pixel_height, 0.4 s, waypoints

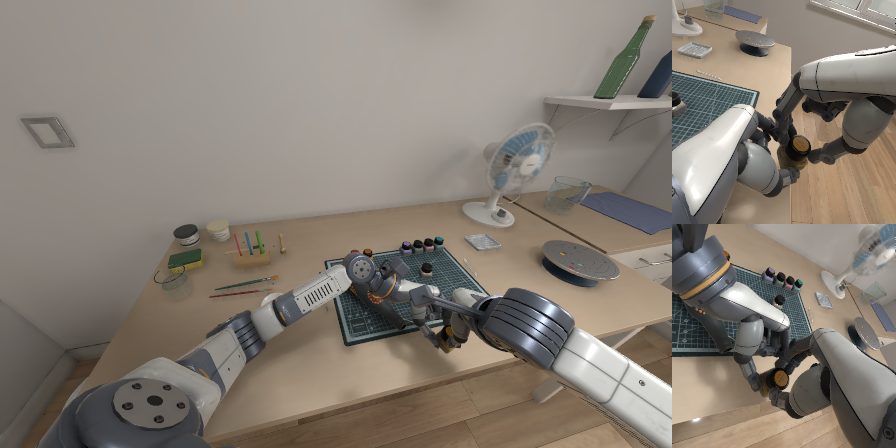R 223 412 241, -1 100 2, 39 -2 92, 25, tips 16 27 124, 24 68 125, 6 67 126, -10 40 61, -21 40 56. L 219 443 253, 41 63 -66, -84 -1 -54, 17, tips 15 -24 124, 16 -67 125, 7 -45 62, -10 -43 56, -22 -42 51. Camera 543, 0 56 83, 100 0 0

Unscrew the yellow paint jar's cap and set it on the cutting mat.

R451331130500477499486t501513497i499492498m500492497r500501495l500501497 L442334100500500500485t506461484i505535483m500500500r501500500l501501501
